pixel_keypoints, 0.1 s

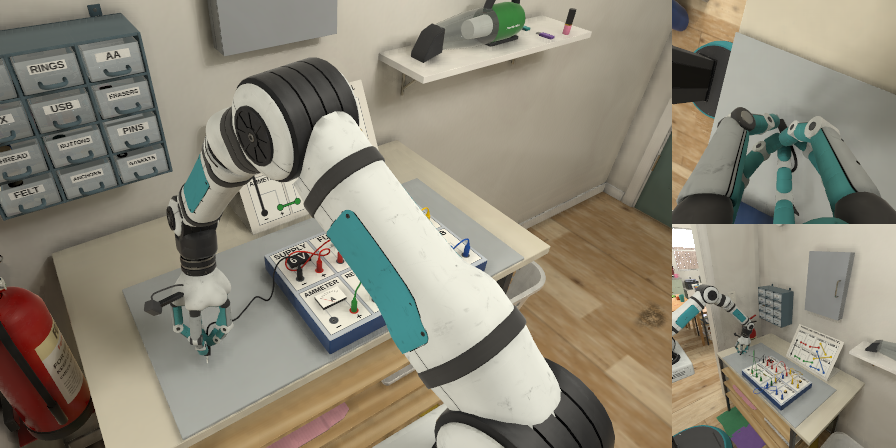R -242 216 918, -2 93 38, 0 -38 93, 20, tips 0 -22 147, 4 -1 136, 11 13 147, -9 13 145, -8 -1 141. Base. Camera 811, 1 -77 -63

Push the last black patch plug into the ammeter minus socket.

R366588505368680507373664502t500500500i496501498m497499499r503497501l505501497
